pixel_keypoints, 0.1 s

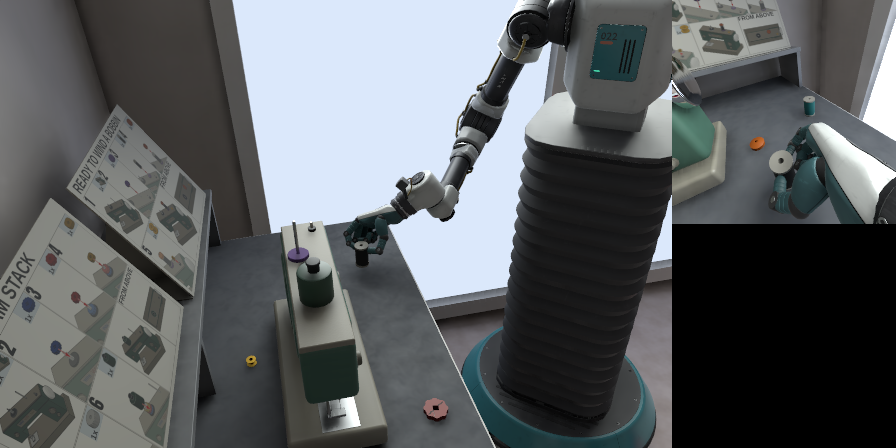R 61 71 1302, -31 94 -13, -86 -21 47, 16, tips 17 24 107, 18 67 108, 6 43 68, -9 40 61, -21 40 55. Base. Camera 813, -8 -84 -53

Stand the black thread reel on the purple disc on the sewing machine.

R535450469524523474516519469t500508497i502490496m500500498r500500498l500500499 B500500500
